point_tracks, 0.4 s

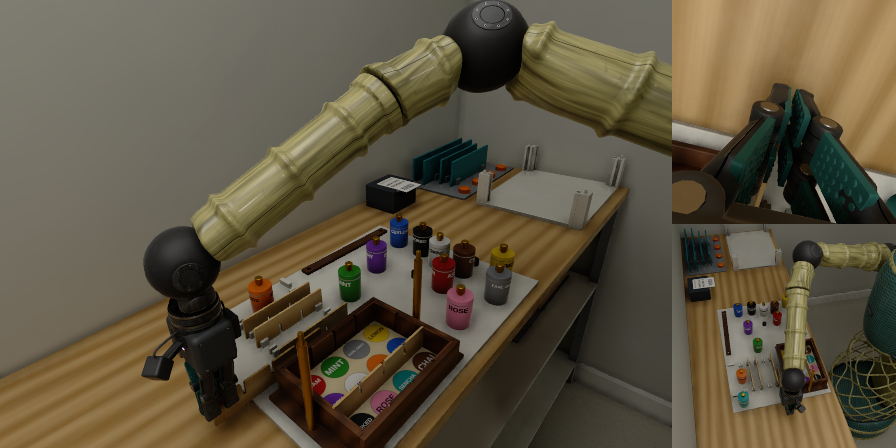R -171 253 585, 5 90 44, -71 -27 65, 3. Base. Camera 1390, -6 -89 -44
0: (200.6, 333.1, 0.533)
1: (221.3, 402.2, 0.578)
2: (212.9, 393.3, 0.593)
base: (0.000, 0.000, 0.000)

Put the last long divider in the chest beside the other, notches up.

0: (200.6, 333.2, 0.533)
1: (223.2, 404.3, 0.575)
2: (211.0, 391.4, 0.597)
